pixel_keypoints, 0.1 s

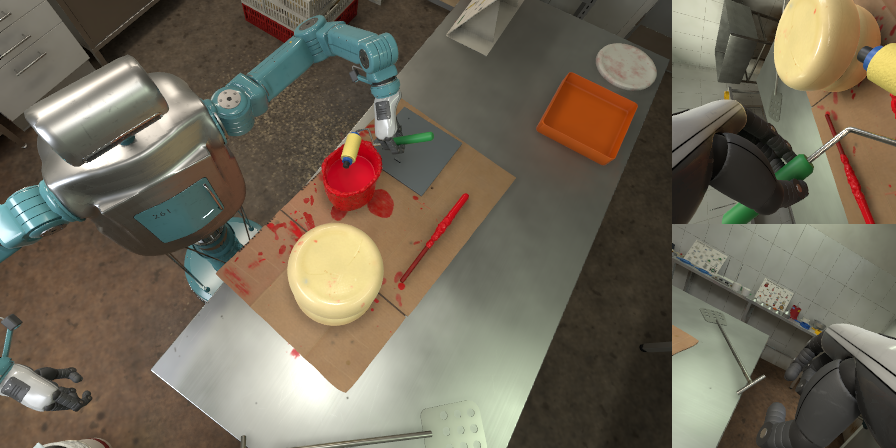R -513 335 763, 40 32 86, 73 45 -51, 17, tips 17 24 107, 17 70 108, 6 44 74. L 157 -207 934, 51 30 81, 18 -95 24, 16, tips 16 -29 124, 21 -59 125, 4 -60 125. Base. Camera 1160, 4 -36 -93

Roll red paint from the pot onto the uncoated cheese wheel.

R186746500247731502256752498t500500500i500499500m500500500 L544333507564365504563377508t503478493i499513495m500506498 B500500500
